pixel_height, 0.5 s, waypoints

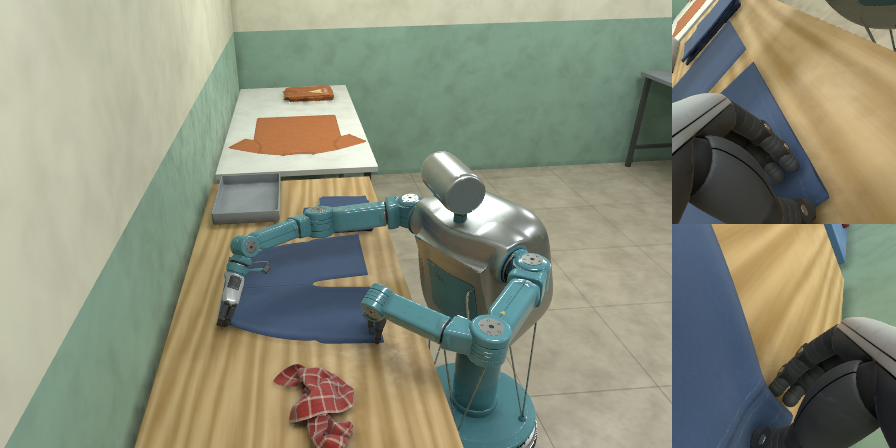R -350 1001 1323, -38 92 -5, -1 -5 -100, 30, tips 15 23 124, 21 67 125, 4 69 125. L 93 1002 1239, 0 100 1, 8 1 -100, 25, tips 15 -27 125, 21 -67 126, 4 -68 126. Base. Camera 1018, -1 46 89, 100 2 0

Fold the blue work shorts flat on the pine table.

R224318014500500500484t501508500i500491500m500492500 L375334013499500500481t500491500i500511500m500510500 B500500500
